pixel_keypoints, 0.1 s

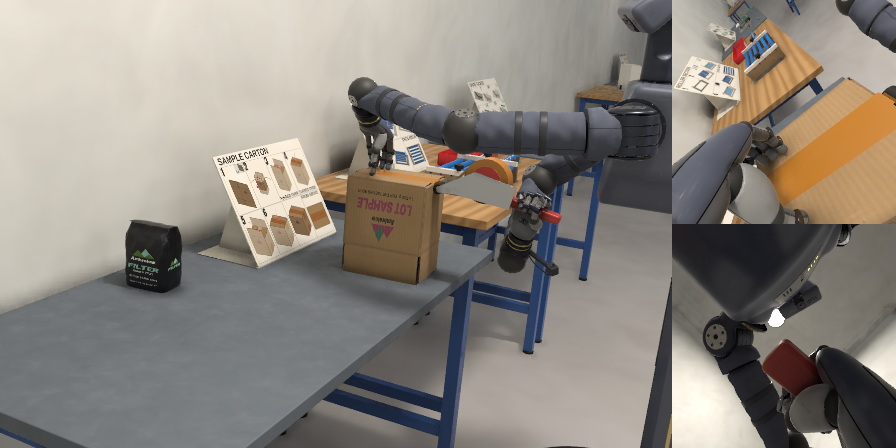R 458 -47 1822, -25 -27 -93, 53 -84 11, 0, tips 19 60 107, 20 40 77, 6 33 75, -8 29 72, -19 31 76. L 110 -143 2027, -7 96 28, -44 22 -87, 70, tips 14 -5 125, 21 -90 126, 4 -90 125, -12 -90 121, -27 -91 108. Base. Camera 1446, 7 -96 -27

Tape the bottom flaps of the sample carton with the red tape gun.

R697490501695473501699462501t503516488i499497492m500499493r499500495l505501496 L545347500534422498549412502t501501499i499500500m500500500r500500500l499500500 B500500500
